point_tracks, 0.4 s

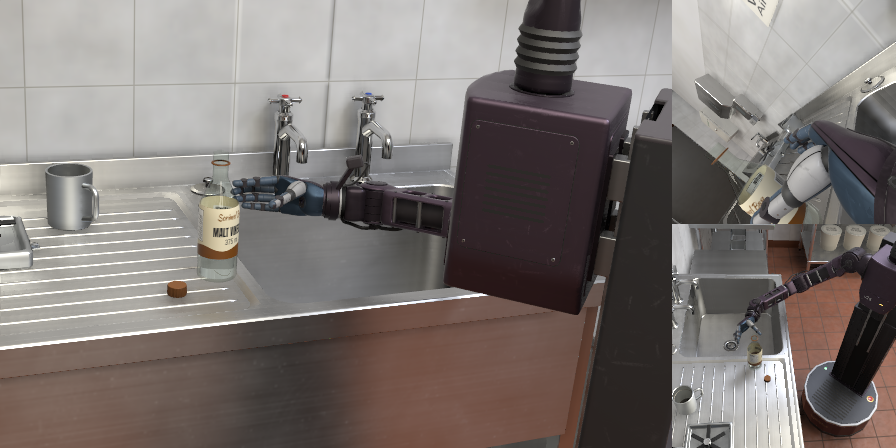R -130 -47 1687, -76 18 -62, -64 -32 70, 81, tips 13 -10 103, 18 89 104, 3 90 105, -11 90 102, -24 88 86. Camera 1584, 8 -93 -35
0: (312.2, 182.8, 1.762)
1: (273.3, 203.6, 1.652)
2: (236.7, 184.9, 1.722)
3: (0.013, -0.010, 0.103)
4: (0.018, 0.089, 0.104)
5: (0.003, 0.090, 0.105)
6: (-0.011, 0.090, 0.102)
7: (-0.024, 0.088, 0.086)

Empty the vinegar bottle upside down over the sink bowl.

0: (301.2, 194.8, 1.754)
1: (261.3, 216.5, 1.644)
2: (225.1, 197.2, 1.714)
